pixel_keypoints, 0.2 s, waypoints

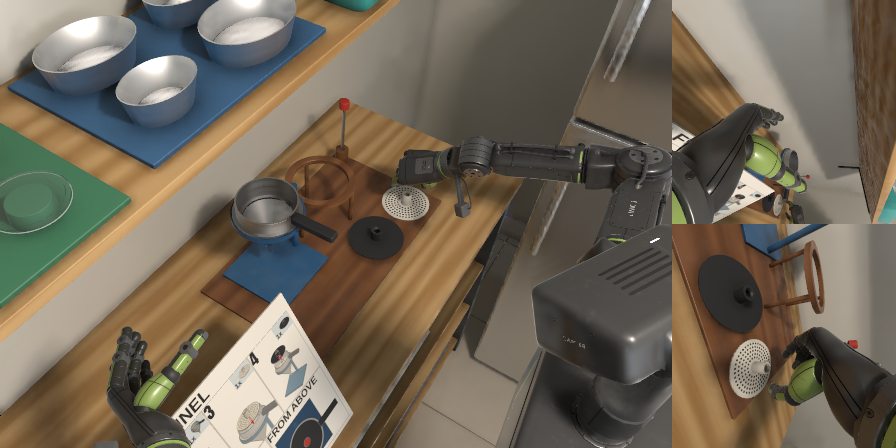R 170 -89 1382, 0 17 99, -100 -7 1, 29, tips 15 16 124, 15 78 125, 6 43 74, -10 40 66, -22 39 60. L -217 143 761, 23 -80 56, 88 -8 -47, 96, tips 15 12 123, 21 -106 124, 4 -106 125, -13 -107 122, -28 -104 102. Base. Camera 1060, 3 -65 -76

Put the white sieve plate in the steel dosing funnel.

R578431514580450513562449513t500505500i500495500m500501500r499500500l500500500 L286810501 B500500500
